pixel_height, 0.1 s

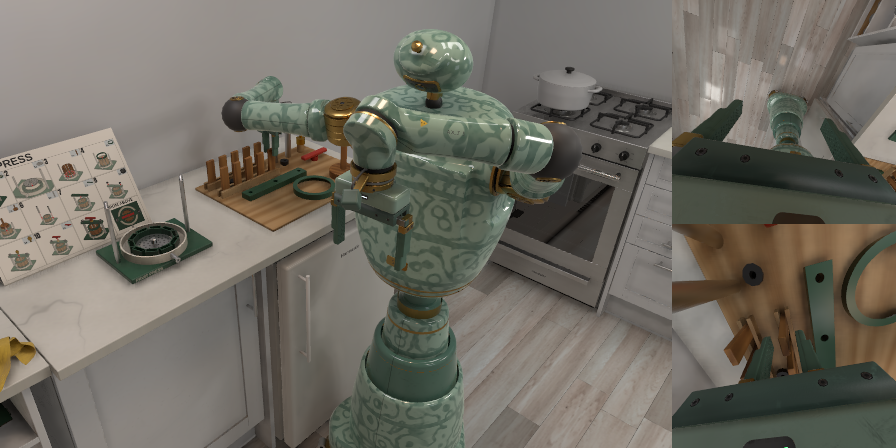R -205 791 1768, -1 100 0, 74 0 -67, 32. L 63 515 770, 0 100 0, -79 0 61, 110. Base. Camera 894, 1 52 85, 100 -2 0

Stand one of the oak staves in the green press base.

R270150102500500500468 L368247379 B500500500
